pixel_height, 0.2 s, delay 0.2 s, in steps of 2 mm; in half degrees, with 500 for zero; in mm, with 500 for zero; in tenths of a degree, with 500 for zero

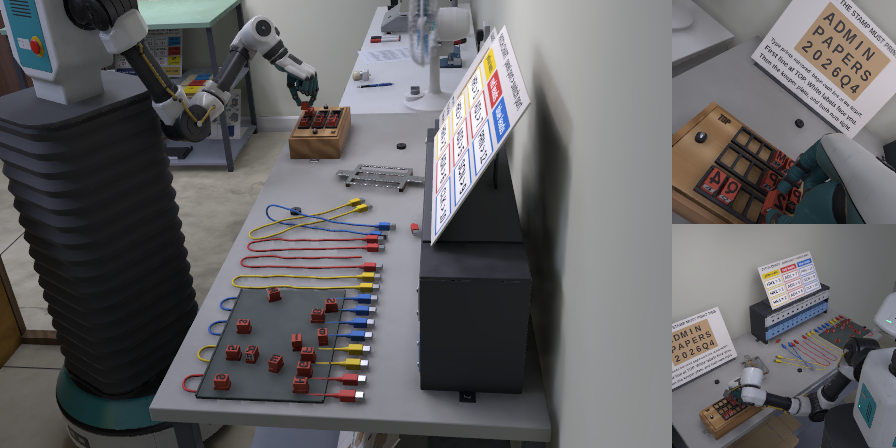R -125 608 1818, 0 100 0, 99 0 -13, 7, tips 15 32 124, 15 62 125, 7 45 63, -10 43 56, -22 42 50. Base. Camera 1570, -3 48 88, 100 7 0

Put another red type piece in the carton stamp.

R303100482500500500493t501507498i501493498m500500500r500500500l500500500
